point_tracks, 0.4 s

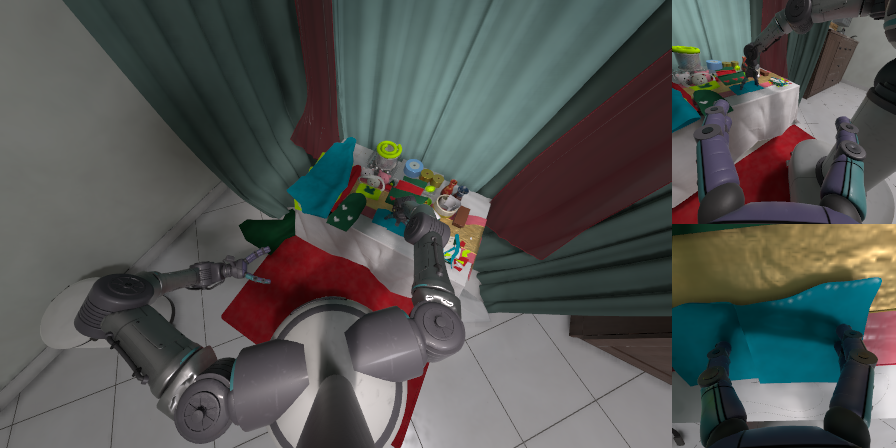R 254 -5 925, 10 34 93, 90 38 -23, 83, tips 0 -51 95, 8 47 97, -8 48 97. L -198 117 643, 98 -12 15, 18 83 -53, 83, tips 0 50 96, 8 -49 97, -8 -49 97. Camera 824, 0 -47 -88
0: (401.6, 210.3, 0.813)
1: (384.6, 217.2, 0.937)
2: (408.6, 226.6, 0.913)
3: (0.000, -0.051, 0.095)
4: (0.008, 0.047, 0.097)
5: (-0.008, 0.048, 0.097)
10: (221.8, 270.3, 0.626)
11: (266.3, 281.2, 0.616)
12: (265.6, 248.0, 0.671)
13: (0.000, 0.050, 0.096)
14: (0.008, -0.049, 0.097)
15: (-0.008, -0.049, 0.097)

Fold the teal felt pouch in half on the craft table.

0: (413.0, 214.1, 0.806)
1: (395.3, 222.5, 0.927)
2: (415.8, 233.5, 0.900)
3: (0.000, -0.044, 0.097)
5: (-0.008, 0.050, 0.096)
10: (221.9, 270.3, 0.626)
11: (266.4, 281.2, 0.616)
12: (265.7, 247.9, 0.671)
